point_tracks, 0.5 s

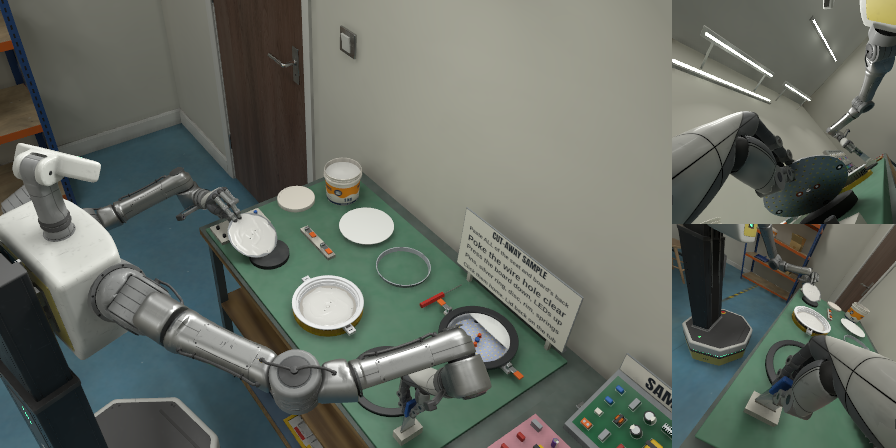R 170 421 1478, -11 82 56, -54 -53 66, 3, tips 17 40 134, 26 59 135, 6 60 135, -11 46 60. L -307 -20 1988, 75 61 -25, -23 60 77, 0, tips 17 -40 133, 25 -52 135, 7 -52 134, -11 -47 60. Base. Camera 1402, 0 -75 -66
0: (419.6, 371.7, 1.411)
1: (412.7, 411.7, 1.471)
2: (406.6, 404.6, 1.486)
3: (0.017, 0.040, 0.134)
4: (0.026, 0.059, 0.135)
5: (0.006, 0.060, 0.135)
6: (-0.011, 0.046, 0.060)
10: (207.1, 193.0, 2.018)
11: (234.3, 218.5, 1.996)
12: (235.0, 214.6, 1.980)
13: (0.017, -0.040, 0.133)
14: (0.025, -0.052, 0.135)
15: (0.007, -0.052, 0.134)
16: (-0.011, -0.047, 0.060)
base: (0.000, 0.000, 0.000)

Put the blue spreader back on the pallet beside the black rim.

0: (419.2, 373.2, 1.415)
1: (412.1, 412.7, 1.475)
2: (406.8, 406.4, 1.488)
3: (0.016, 0.086, 0.106)
4: (0.019, 0.034, 0.121)
5: (0.005, 0.039, 0.122)
10: (207.1, 193.0, 2.018)
11: (234.3, 218.5, 1.996)
12: (235.1, 214.6, 1.980)
13: (0.015, -0.085, 0.106)
14: (0.018, -0.028, 0.121)
15: (0.004, -0.035, 0.123)
base: (0.000, 0.000, 0.001)
